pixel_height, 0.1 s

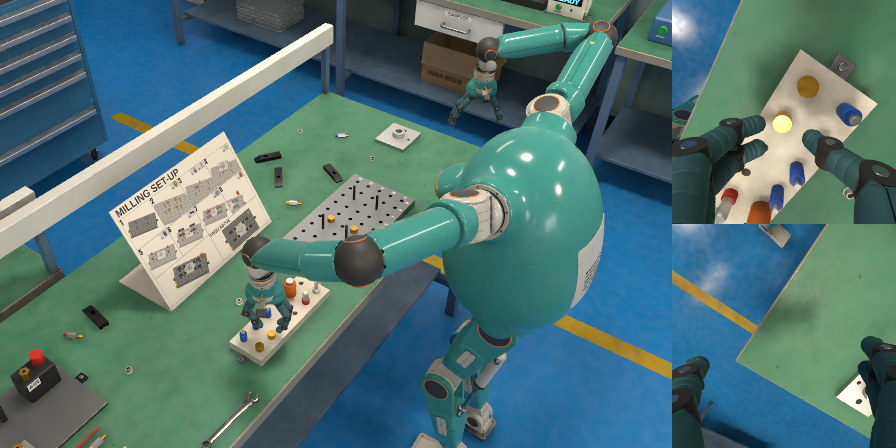R 442 1120 1762, -1 100 0, -100 -1 -6, 126, tips 0 -75 146, 12 74 147, -12 74 147. L -145 1240 1047, 5 100 0, -100 5 9, 31, tips 0 25 146, 12 -24 147, -12 -23 146. Base. Camera 1311, 1 66 75, 100 -1 0

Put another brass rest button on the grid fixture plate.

R475119191t500500500i500500500m500500500 L269323067500500500499t500501500i500499500m500500500 B500500500
